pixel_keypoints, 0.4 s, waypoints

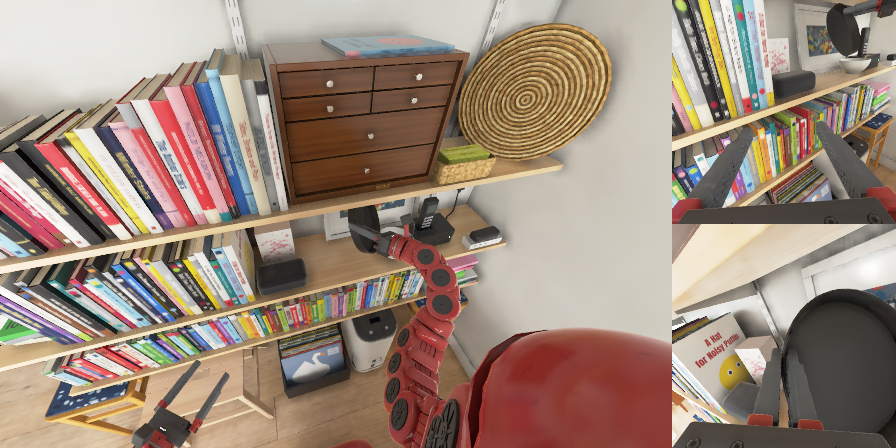R 55 6 739, -75 -36 55, 62 -12 78, 6. L -323 379 622, 33 -54 78, 95 21 -25, 80. Camera 762, 0 -72 -69

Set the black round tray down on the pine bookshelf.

R530540508499536537501532524 L334802500
